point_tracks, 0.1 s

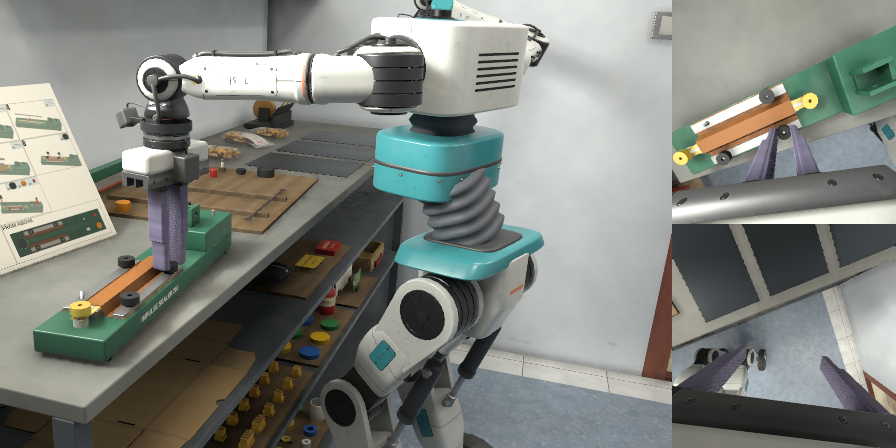R 223 -349 1895, -5 95 31, 72 -17 67, 128. L -243 49 1001, -5 95 30, 46 -24 85, 23. Base. Camera 428, 5 -95 -30
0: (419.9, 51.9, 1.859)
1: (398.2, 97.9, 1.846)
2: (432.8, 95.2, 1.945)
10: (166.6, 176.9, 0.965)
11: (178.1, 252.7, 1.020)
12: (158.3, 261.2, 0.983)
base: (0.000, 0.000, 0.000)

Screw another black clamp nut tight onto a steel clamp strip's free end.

0: (419.8, 51.9, 1.859)
1: (398.1, 97.9, 1.846)
2: (432.7, 95.2, 1.945)
10: (166.4, 176.5, 0.966)
11: (174.8, 255.3, 1.008)
12: (161.4, 257.6, 0.997)
